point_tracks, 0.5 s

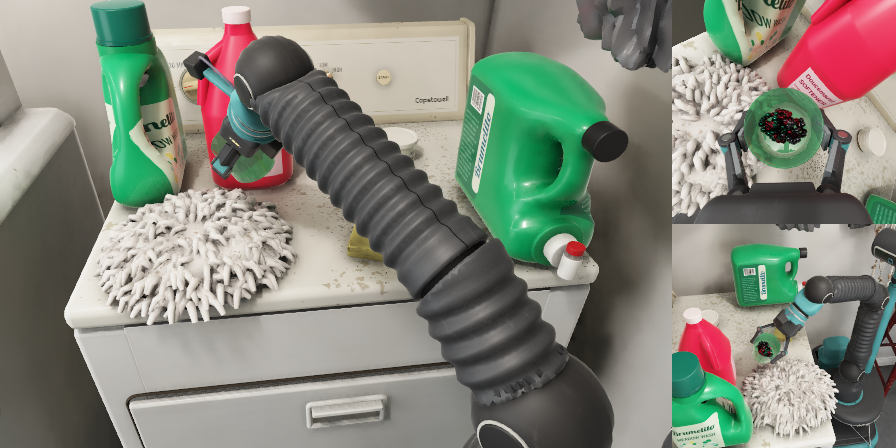R -137 -108 709, -33 17 93, 58 -74 34, 72. Camera 446, 0 -82 -57
0: (254.4, 117.9, 0.597)
1: (219.0, 171.1, 0.693)
2: (260.1, 127.1, 0.725)

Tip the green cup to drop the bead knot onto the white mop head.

0: (179.7, 135.3, 0.571)
1: (164.2, 184.0, 0.675)
2: (192.4, 133.4, 0.694)
